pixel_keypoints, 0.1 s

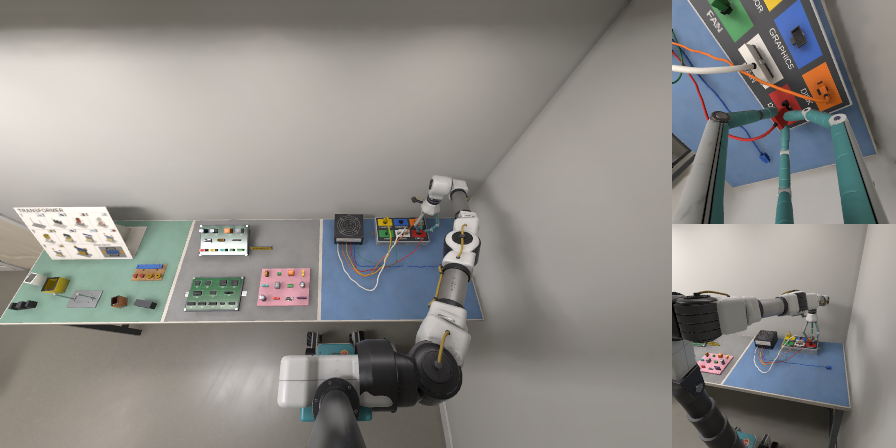R 434 27 1250, 1 64 76, 87 -38 31, 16, tips 0 -18 199, 5 3 196, -16 11 200. Base. Camera 1199, -1 -49 -87

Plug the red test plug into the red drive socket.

R589484502581508504585506500t500510497i500500500m510487495 B500500500
